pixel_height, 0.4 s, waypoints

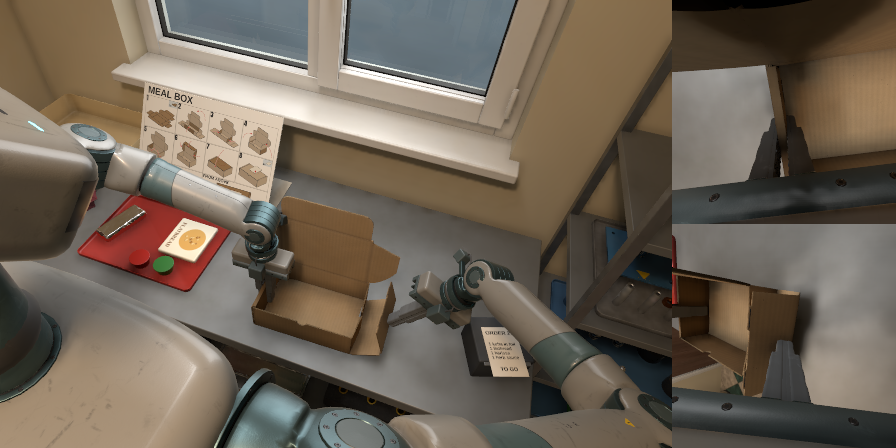R 177 892 539, -54 83 17, 79 56 -25, 0. L -118 942 628, 0 100 1, 95 1 -30, 9. Base. Camera 968, 4 73 68, 100 -5 0

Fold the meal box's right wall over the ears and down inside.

R391316080500500501500 L267296014499500499496 B500500500
